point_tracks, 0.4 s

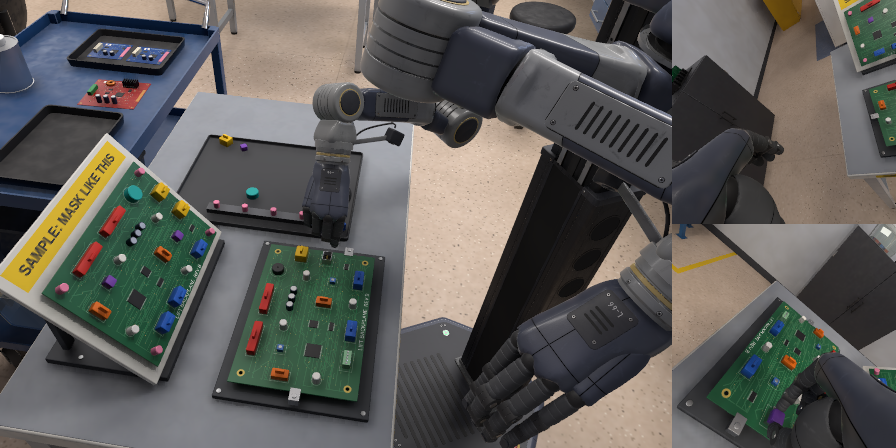R -1 22 935, -3 71 71, -12 70 -70, 4, tips 15 32 124, 16 60 125, 7 44 73, -10 41 65, -21 39 58. L 183 153 486, -3 71 70, 94 -21 26, 96, tips 15 12 123, 21 -106 124, 4 -106 125, -13 -107 122, -28 -104 102. Base. Camera 751, 4 -71 -70
0: (336.4, 185.3, 0.851)
1: (335.0, 230.6, 0.944)
2: (333.4, 240.2, 0.927)
3: (0.015, 0.032, 0.124)
4: (0.016, 0.060, 0.125)
5: (0.007, 0.044, 0.073)
6: (-0.010, 0.041, 0.065)
7: (-0.021, 0.039, 0.058)
10: (575.4, 309.5, 0.401)
11: (579.8, 367.5, 0.501)
12: (475.6, 403.3, 0.471)
13: (0.015, 0.012, 0.123)
14: (0.021, -0.106, 0.124)
15: (0.004, -0.106, 0.125)
16: (-0.013, -0.107, 0.122)
17: (-0.028, -0.104, 0.102)
base: (0.000, 0.000, 0.000)

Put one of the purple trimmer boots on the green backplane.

0: (334.3, 219.2, 0.815)
1: (333.1, 263.3, 0.908)
2: (331.1, 273.3, 0.892)
3: (0.015, 0.034, 0.124)
4: (0.016, 0.059, 0.124)
5: (0.007, 0.044, 0.072)
10: (575.8, 310.4, 0.401)
11: (580.1, 368.4, 0.500)
12: (475.9, 404.2, 0.471)
